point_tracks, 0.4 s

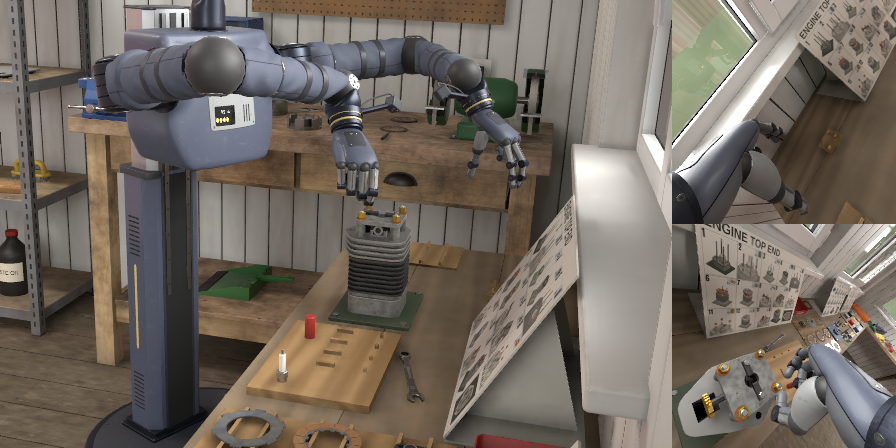R 46 -35 1528, -4 96 29, 30 29 -91, 10, tips 17 29 106, 18 65 108, 6 43 74, -10 40 66, -21 39 60. L 326 -99 1744, -5 96 29, -73 -23 64, 94, tips 15 8 124, 24 -101 125, 6 -101 125, -10 -41 66, -21 -39 60. Base. Camera 608, 4 -96 -29
0: (363.6, 138.8, 1.493)
1: (357.9, 201.7, 1.541)
2: (363.3, 206.1, 1.514)
3: (0.017, 0.029, 0.106)
4: (0.018, 0.065, 0.108)
5: (0.006, 0.043, 0.074)
6: (-0.010, 0.040, 0.066)
7: (-0.021, 0.039, 0.060)
10: (497.9, 118.1, 1.709)
11: (469.0, 170.2, 1.781)
12: (515.9, 180.9, 1.708)
13: (0.015, 0.008, 0.124)
14: (0.024, -0.101, 0.125)
15: (0.006, -0.101, 0.125)
16: (-0.010, -0.041, 0.066)
17: (-0.021, -0.039, 0.060)
base: (0.000, 0.000, 0.000)

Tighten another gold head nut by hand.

0: (365.1, 136.1, 1.500)
1: (357.0, 199.0, 1.546)
2: (366.9, 202.9, 1.523)
5: (0.006, 0.044, 0.074)
10: (497.9, 118.1, 1.710)
11: (469.0, 170.2, 1.781)
12: (515.9, 180.9, 1.708)
13: (0.015, 0.007, 0.124)
17: (-0.021, -0.039, 0.059)
